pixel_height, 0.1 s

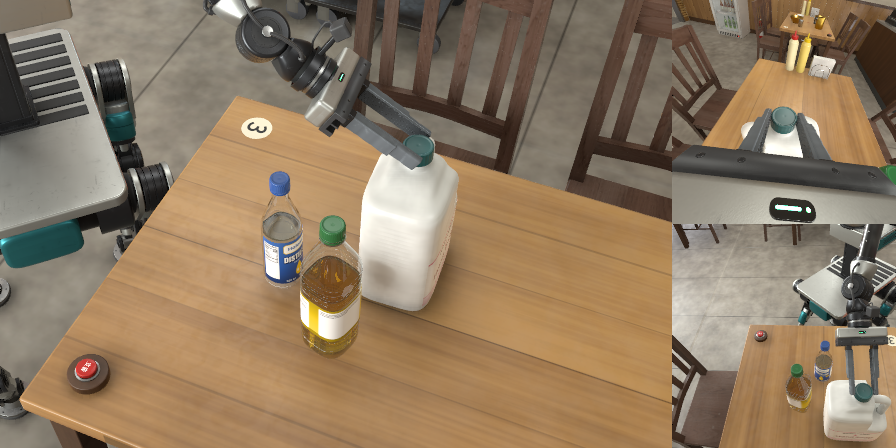R 135 922 938, 81 52 -26, -30 -1 -95, 47. Camera 1205, 1 76 65, 100 -2 0

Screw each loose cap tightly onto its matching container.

R414151273501523502490
